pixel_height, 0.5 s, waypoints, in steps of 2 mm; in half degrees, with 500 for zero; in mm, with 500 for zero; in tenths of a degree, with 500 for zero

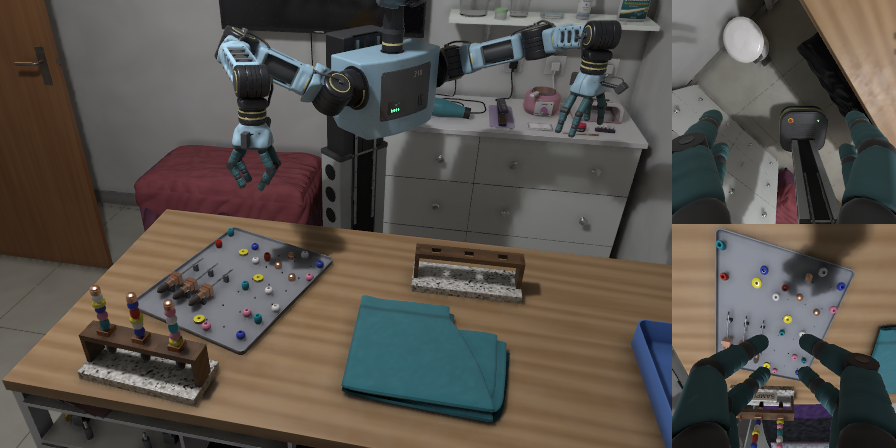R -185 559 1112, -4 99 -9, 97 2 -24, 28, tips 19 -22 131, 19 22 131, -19 22 131, -19 -22 131. L 623 518 1343, 0 100 0, -78 0 -62, 112, tips 19 66 131, 19 -66 131, -19 -66 131, -19 66 131. Base. Camera 1657, 0 52 86, 100 0 0

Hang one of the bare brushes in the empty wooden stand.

R207195536495529500499t500500500i500500500m500500500r500500500 L579123570500500500500 B500500500
